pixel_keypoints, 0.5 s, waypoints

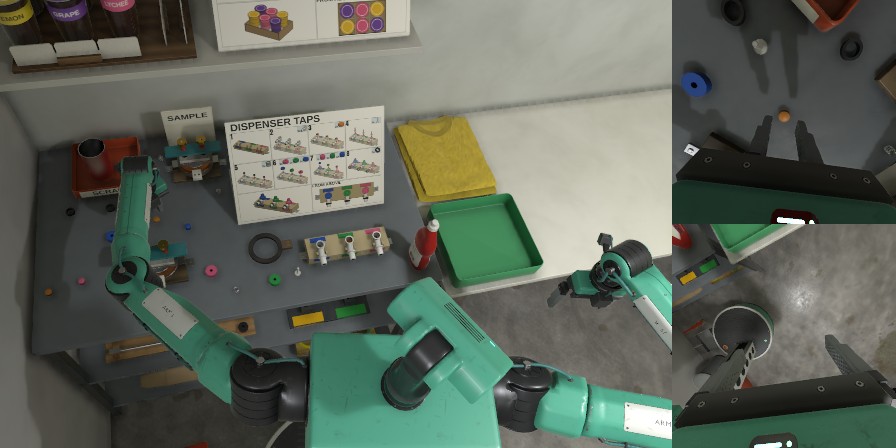R 560 183 1263, -10 52 85, 100 5 8, 110. L -544 -37 1615, -9 52 85, 73 -55 41, 32. Base. Camera 1453, 10 -52 -85

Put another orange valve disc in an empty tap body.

R764582500 L312456517 B500500500
